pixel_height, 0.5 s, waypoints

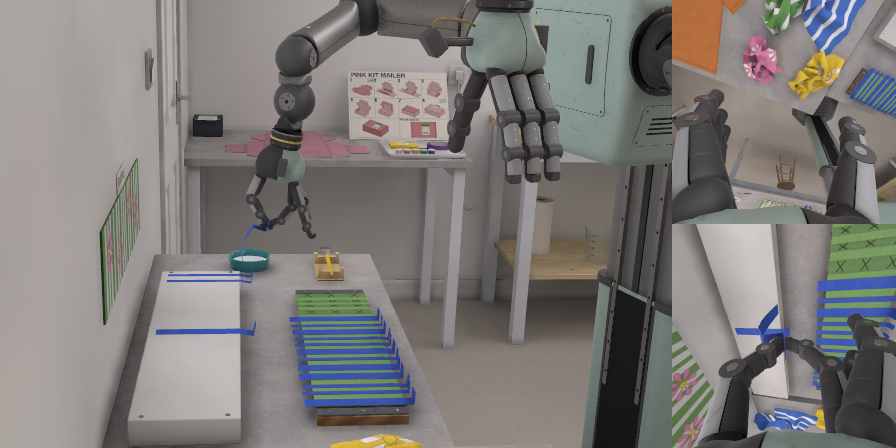R -114 484 1711, -20 98 -2, 98 20 10, 0, tips 0 -7 144, 23 77 145, 0 6 145, -23 84 143. L 171 192 972, 0 100 0, -40 0 92, 126, tips 0 76 145, 23 -74 147, 0 -74 147, -23 -74 147. Base. Camera 720, 1 27 96, 100 -3 0

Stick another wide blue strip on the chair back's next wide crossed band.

R298226202500500498501t500508496i500500500m500483492r500506496 L492150528500500500500 B500500500
